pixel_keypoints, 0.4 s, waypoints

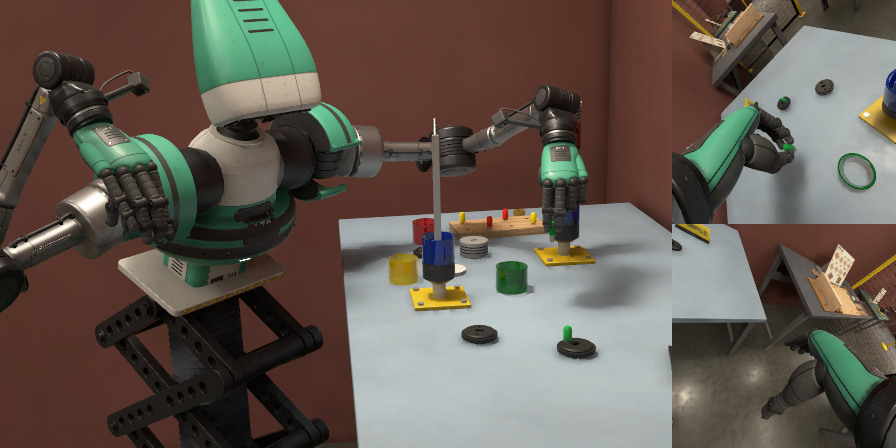R -259 1 1168, 5 96 27, 73 15 -66, 96, tips 15 -12 123, 21 106 124, 4 106 125, -13 107 122, -28 104 102. L 375 -2 1553, 5 96 27, 14 -28 95, 5, tips 15 -35 124, 24 -55 125, 6 -55 125, -10 -42 59, -21 -41 53. Base. Camera 580, -6 -96 -27

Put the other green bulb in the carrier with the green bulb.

R291364500t500500500i500500500r500500500 L733440427731545427732551429t499492498i499502499m500505498r499500499l500500500 B500500500
